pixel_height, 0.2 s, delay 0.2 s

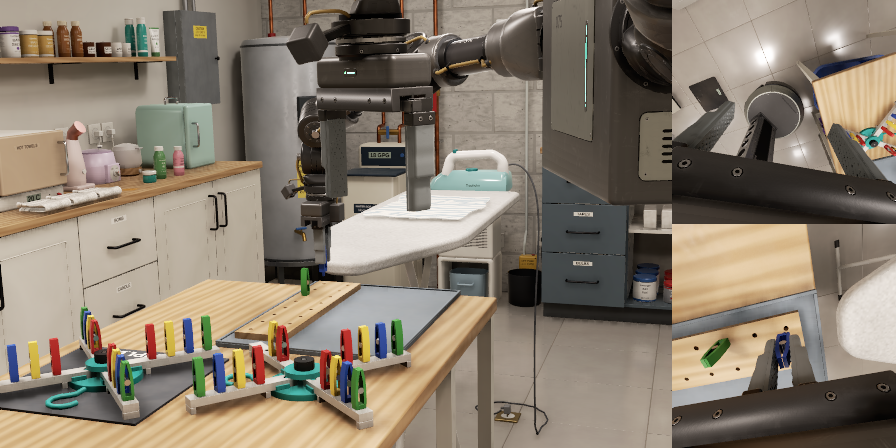R -40 391 1820, -1 100 0, 37 0 93, 15. L 32 114 812, 0 100 0, -58 0 81, 110. Base. Camera 469, -1 17 98, 100 3 0

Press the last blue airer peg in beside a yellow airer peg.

R314242122499513500485 L375189355 B500500500
